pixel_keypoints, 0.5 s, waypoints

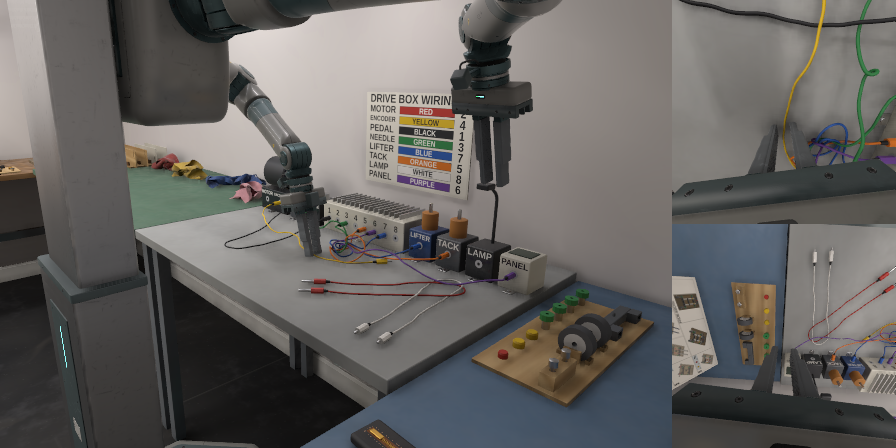R 284 -84 879, 19 89 42, -59 -23 77, 23. L -63 73 1338, 17 98 13, 65 -21 73, 23. Base. Camera 460, 0 -96 -28

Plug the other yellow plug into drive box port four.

R653331500 L468474500478537494474540506 B500500500
